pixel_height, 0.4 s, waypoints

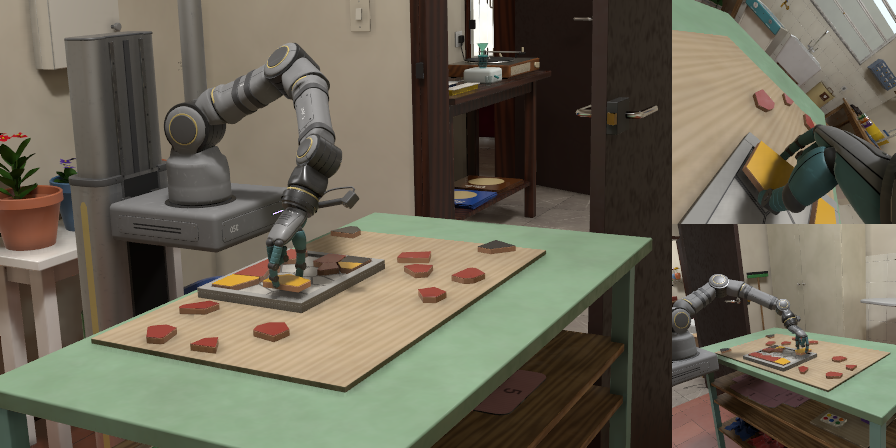R -103 500 1714, -1 100 -1, -65 -2 -76, 29, tips 13 10 105, 13 65 105, 6 38 53. Base. Camera 552, -1 23 97, 100 4 0

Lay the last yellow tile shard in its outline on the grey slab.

R285283041500500500485t500513498i501488498m500500500 B500500500
